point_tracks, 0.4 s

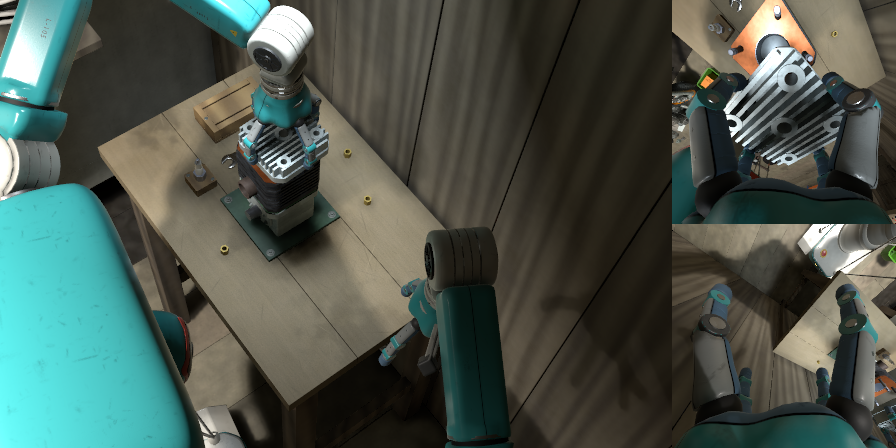R 128 145 1172, -4 50 86, -45 -78 43, 126, tips 0 -73 123, 72 0 123, 0 72 123, -72 0 123. L -79 -130 1351, -3 50 86, 76 -55 35, 102, tips 0 58 124, 57 0 123, 0 -57 123, -58 0 123. Base. Camera 1399, 4 -50 -86
0: (447.1, 294.6, 1.069)
1: (462.3, 382.6, 1.140)
2: (406.1, 289.2, 1.204)
3: (0.000, -0.073, 0.123)
4: (0.072, 0.000, 0.123)
5: (0.000, 0.072, 0.123)
6: (-0.072, 0.000, 0.123)
10: (281.1, 86.0, 1.248)
11: (313.5, 116.2, 1.373)
12: (250.4, 158.0, 1.330)
13: (0.000, 0.058, 0.124)
14: (0.057, 0.000, 0.123)
15: (0.000, -0.057, 0.123)
16: (-0.058, 0.000, 0.123)
base: (0.000, 0.000, 0.000)

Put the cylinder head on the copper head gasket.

0: (447.6, 295.0, 1.069)
1: (462.7, 383.0, 1.140)
2: (406.5, 289.6, 1.204)
10: (268.4, 81.4, 1.249)
11: (299.2, 116.0, 1.370)
12: (240.9, 149.2, 1.335)
13: (0.000, 0.031, 0.123)
14: (0.012, 0.000, 0.115)
15: (0.000, -0.012, 0.115)
16: (-0.012, 0.000, 0.115)
